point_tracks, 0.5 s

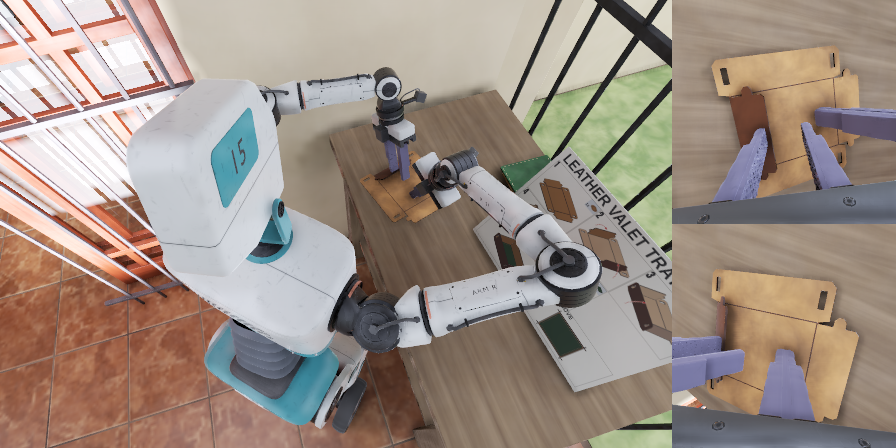R 222 -86 1040, -15 13 98, 51 86 -4, 0. L 179 -150 1049, 24 69 68, 46 54 -71, 44. Base. Camera 896, -7 -48 -87
0: (431.7, 181.9, 0.922)
1: (412.5, 189.1, 1.040)
2: (416.2, 195.2, 1.039)
10: (392.9, 133.5, 0.968)
11: (405.2, 174.9, 1.027)
12: (392.0, 165.0, 1.072)
base: (0.000, 0.000, 0.000)

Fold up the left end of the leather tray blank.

0: (430.8, 185.2, 0.937)
1: (412.1, 192.6, 1.054)
2: (415.7, 198.7, 1.053)
10: (394.5, 139.5, 0.981)
11: (406.6, 180.1, 1.040)
12: (393.5, 170.3, 1.085)
